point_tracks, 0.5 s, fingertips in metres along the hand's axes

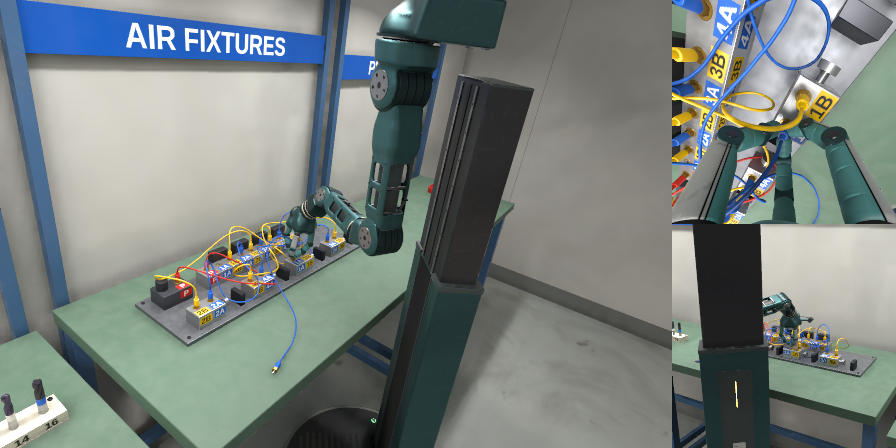R -137 94 1339, -28 87 41, 74 47 -48, 6, tips 0 -12 151, 10 6 151, -9 5 150. Base. Camera 730, 12 -90 -41
0: (301.7, 219.7, 1.290)
1: (289.7, 250.1, 1.345)
2: (295.3, 254.2, 1.333)
3 thumb: (0.000, -0.012, 0.151)
4 index: (0.010, 0.006, 0.151)
5 middle: (-0.009, 0.005, 0.150)
base: (0.000, 0.000, 0.000)

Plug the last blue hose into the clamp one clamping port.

0: (301.8, 219.5, 1.289)
1: (287.7, 248.5, 1.349)
2: (297.3, 255.5, 1.328)
3 thumb: (0.000, -0.021, 0.153)
4 index: (0.018, 0.011, 0.153)
5 middle: (-0.018, 0.011, 0.153)
